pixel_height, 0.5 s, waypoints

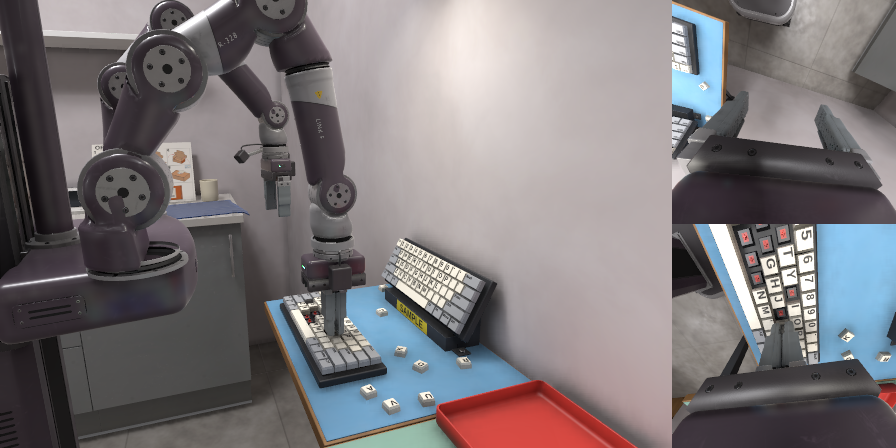R -9 321 648, 0 100 0, 95 1 31, 6. L -149 192 1032, 0 100 0, -44 0 90, 94. Base. Camera 369, 0 22 98, 100 2 0

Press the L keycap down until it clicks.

R332333032500500500502 L276207178 B500500500
